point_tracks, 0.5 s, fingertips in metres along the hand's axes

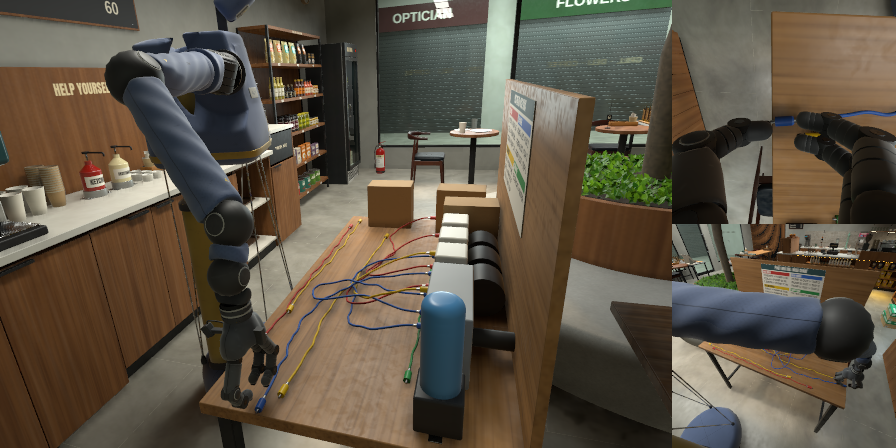R -168 343 838, 12 94 31, 33 -34 88, 26, tips 0 -25 158, 15 24 160, -15 24 160. Base. Camera 637, -5 -94 -34
0: (242.3, 340.1, 0.800)
1: (247.5, 397.9, 0.818)
2: (258.9, 382.2, 0.858)
3 thumb: (0.000, -0.025, 0.158)
4 index: (0.015, 0.024, 0.160)
5 middle: (-0.015, 0.024, 0.160)
base: (0.000, 0.000, 0.000)

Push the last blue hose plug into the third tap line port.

0: (241.7, 346.1, 0.793)
1: (247.0, 404.4, 0.810)
2: (258.5, 388.2, 0.851)
base: (0.000, 0.000, -0.001)
